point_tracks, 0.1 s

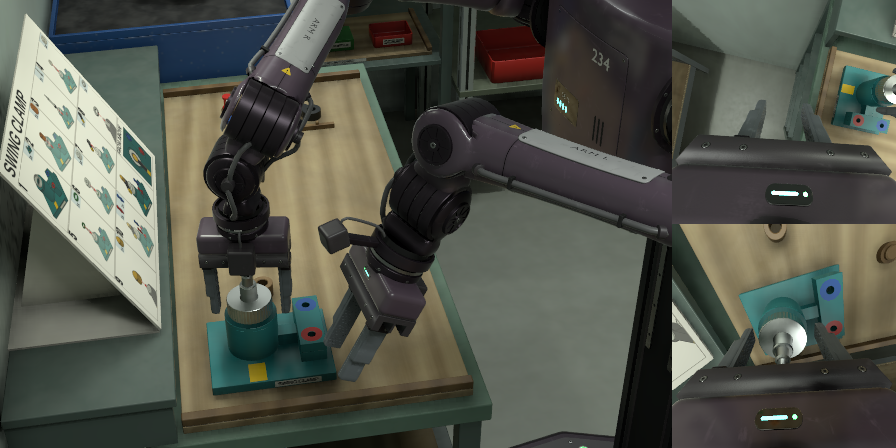R -110 100 1427, 4 81 58, 100 -1 -5, 79. L 8 141 1211, -42 81 41, -29 -55 78, 46. Base. Camera 1010, -3 -81 -58
0: (241.9, 225.5, 1.357)
1: (211.5, 301.2, 1.429)
2: (288.1, 300.6, 1.425)
10: (391.1, 265.5, 1.161)
11: (333.7, 332.9, 1.237)
12: (351.4, 372.0, 1.185)
base: (0.000, 0.000, 0.000)

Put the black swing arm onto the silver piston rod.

0: (241.2, 222.0, 1.354)
1: (210.7, 298.0, 1.427)
2: (287.6, 297.2, 1.422)
10: (391.0, 265.5, 1.162)
11: (333.7, 333.0, 1.237)
12: (351.4, 372.0, 1.185)
